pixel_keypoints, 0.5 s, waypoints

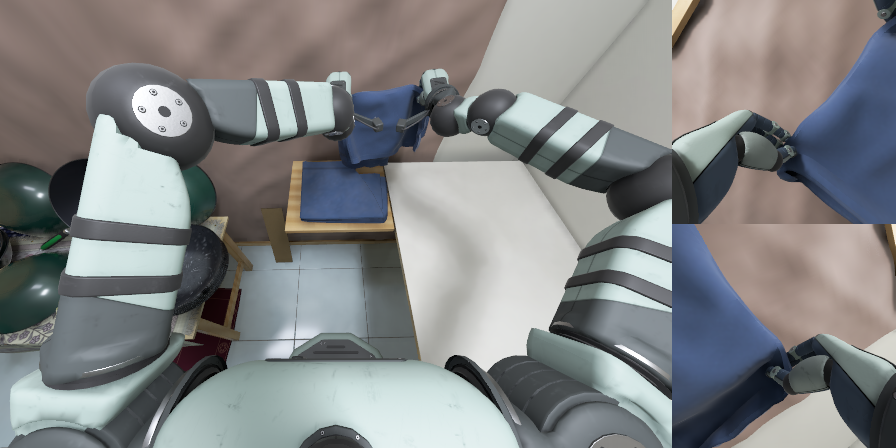R 223 -328 577, 14 -18 97, -4 -98 -18, 0, tips 22 36 103, 17 51 107, 7 45 105, -11 40 102. L 20 -318 570, 5 -18 98, 2 98 18, 0, tips 13 -38 102, 18 -50 106, 1 -48 105, -10 -43 103. Base. Head 0 57. Camera 628, 0 -54 -84

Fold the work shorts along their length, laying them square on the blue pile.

R599275505585314504585302504t497536475i499470485m497489493r500501500 L506279504507318503507305503t506467477i498526486m503513493r500500499 B497500500 E501500
